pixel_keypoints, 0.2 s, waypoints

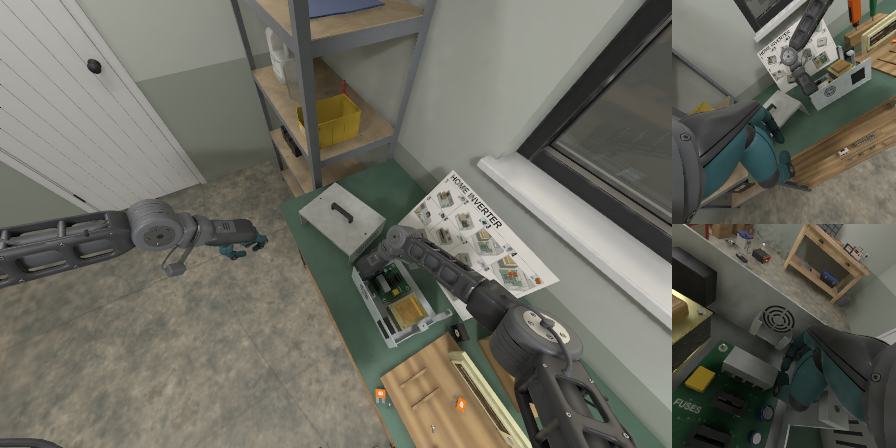R 123 187 813, 8 50 86, -92 36 -13, 0, tips 19 35 106, 21 54 108, 7 45 63, -10 43 56. L -223 73 582, -1 52 85, -88 40 -25, 6, tips 18 -32 106, 18 -62 108, 7 -44 74, -10 -40 66. Base. Head 11 59. Camera 828, 0 -52 -86

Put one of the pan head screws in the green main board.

R535558501t501506497i500493496m500500500r500500500 L396506500407545498420536502t500500500i500500500m500500499r500500500 B500500500 E500500
